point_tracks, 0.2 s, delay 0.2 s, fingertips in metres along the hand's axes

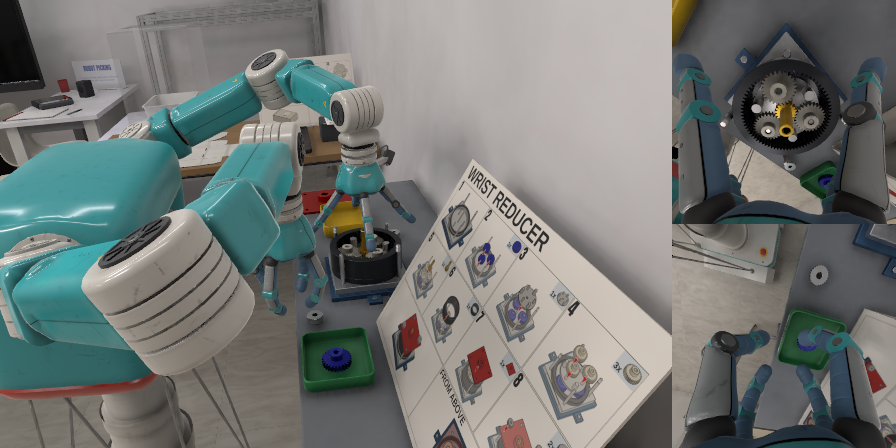R -63 101 720, 7 90 44, 91 12 -40, 44, tips 0 -29 123, 29 0 123, 0 29 123, -28 0 123. L 49 6 921, 7 90 44, 99 -11 6, 126, tips 0 89 115, 92 0 112, 0 -91 113, -92 0 113. Base. Camera 510, -8 -90 -43
0: (280.4, 218.1, 0.668)
1: (270.8, 290.6, 0.733)
2: (310.3, 298.8, 0.708)
3 thumb: (0.000, -0.029, 0.123)
4 index: (0.029, 0.000, 0.123)
5 middle: (0.000, 0.029, 0.123)
6 ring: (-0.028, 0.000, 0.123)
10: (358.6, 163.2, 0.869)
11: (401.9, 221.8, 0.925)
12: (321.9, 230.8, 0.916)
13 thumb: (0.000, 0.089, 0.115)
14 index: (0.092, 0.000, 0.112)
15 middle: (0.000, -0.091, 0.113)
16 ring: (-0.092, 0.000, 0.113)
base: (0.000, 0.000, 0.000)

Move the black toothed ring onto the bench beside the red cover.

0: (280.5, 218.1, 0.668)
1: (270.6, 290.6, 0.733)
2: (310.6, 298.8, 0.708)
10: (359.5, 183.0, 0.884)
11: (402.1, 239.5, 0.941)
12: (323.3, 248.6, 0.931)
13 thumb: (0.000, 0.090, 0.111)
14 index: (0.091, 0.000, 0.112)
15 middle: (0.000, -0.091, 0.112)
16 ring: (-0.091, 0.000, 0.112)
